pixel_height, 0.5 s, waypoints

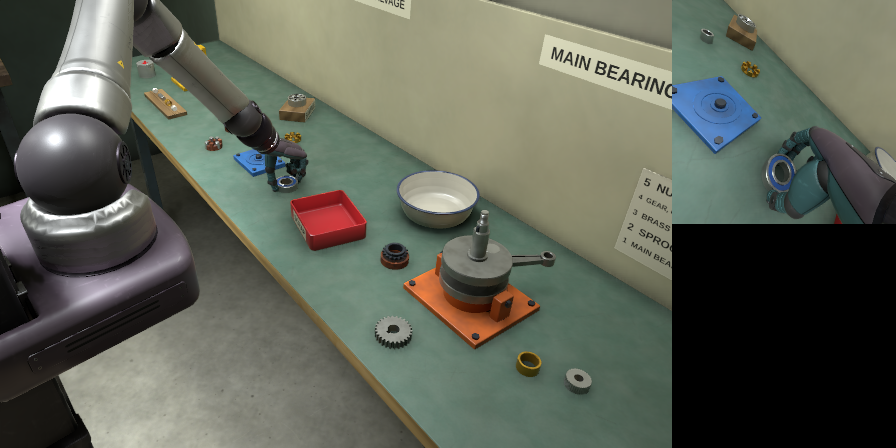R -126 675 1125, 0 100 0, 68 0 73, 49, tips 15 16 124, 24 80 125, 6 80 125, -10 40 63, -21 39 57. Base. Camera 692, 0 58 81, 100 1 0

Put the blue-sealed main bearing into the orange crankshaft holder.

R284168049500500500485t501521496i499487498m500488498r500500495l500500497 B500500500
